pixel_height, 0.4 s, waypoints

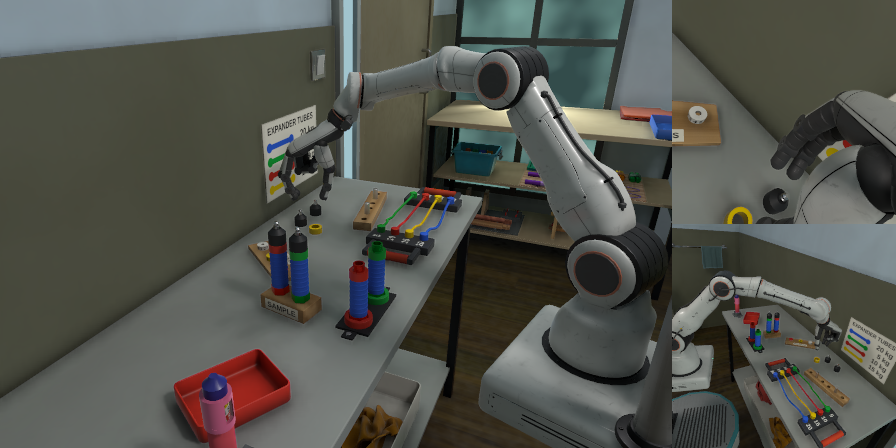R -76 453 1225, 1 100 0, -98 1 19, 54, tips 21 29 177, 34 104 178, 9 104 178, -14 57 93, -31 55 84. Base. Camera 567, 0 41 91, 100 1 0

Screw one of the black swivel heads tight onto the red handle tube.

R301200072500490501500t500500500i500500500r500500500l500500500 B500500500
